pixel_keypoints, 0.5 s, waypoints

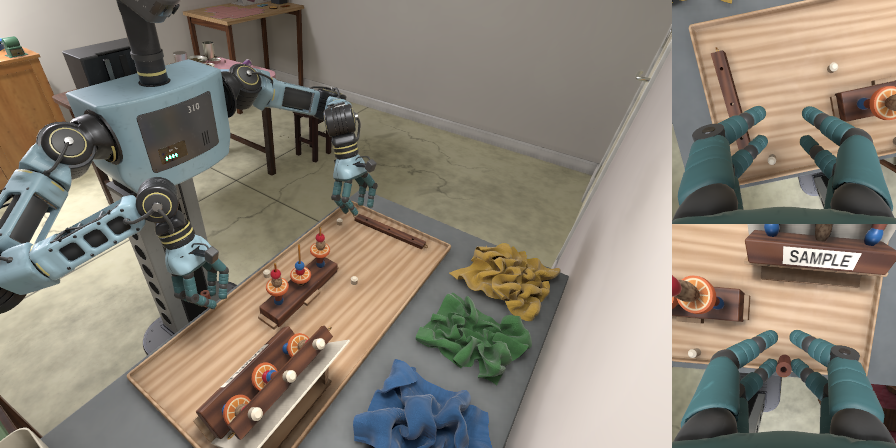R -250 144 779, 27 85 46, -52 53 -67, 11, tips 19 -14 131, 19 14 131, -19 15 131, -19 -15 132. L 56 -48 1017, 21 90 37, -75 39 -53, 37, tips 19 26 131, 19 -27 131, -19 -27 131, -19 27 131. Base. Camera 736, 2 -78 -63

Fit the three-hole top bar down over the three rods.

R400464504427534507421545511t500500500i500501500m500494498r500506498 L550425540542490559554473567t500500500i500500500m500499500r500500500 B500500500
